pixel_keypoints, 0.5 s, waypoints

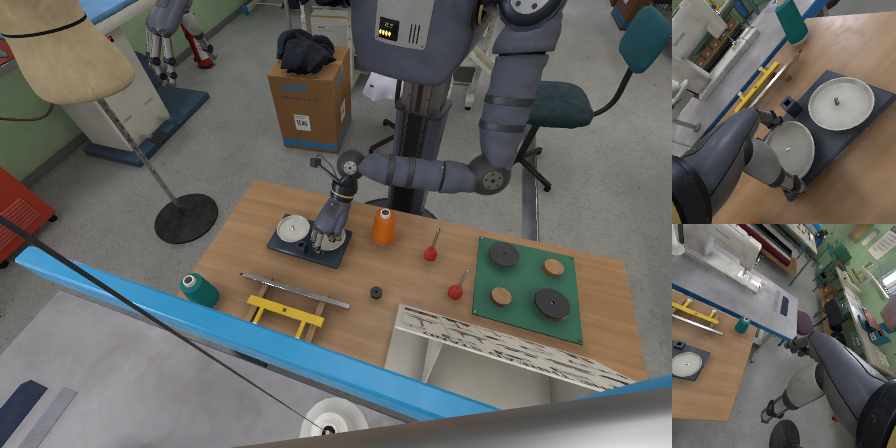R -305 -333 661, 6 59 80, -55 69 -47, 96, tips 15 -12 123, 21 106 124, 4 106 125, -13 107 122, -28 104 102. L -20 35 871, 7 57 82, 58 -70 43, 86, tips 15 6 124, 24 -97 125, 6 -94 125, -10 -43 56, -22 -42 51. Base. Camera 758, -6 -59 -80

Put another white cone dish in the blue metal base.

R327167501 L487482508504498509479542505t500501500i500498500m500498500r500500500l501501501 B500500500
